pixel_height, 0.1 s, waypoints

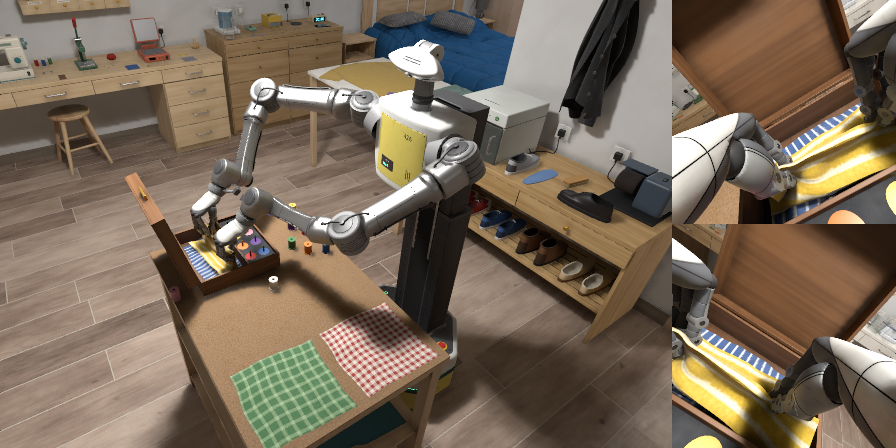R -440 983 1274, 3 99 -11, -81 -3 -58, 0, tips 17 42 136, 26 53 135, 9 54 137, -11 51 131. L -348 986 1155, -9 99 6, 81 3 59, 0, tips 17 -43 135, 25 -54 136, 3 -50 135, -12 -51 131. Base. Camera 1054, 1 59 81, 100 -2 0

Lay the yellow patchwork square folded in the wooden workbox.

R206228087494500509500t505539481i493481491m496487493r500501500 L225251081494500510500t505464481i494520490m503509495r500499500 B500500500
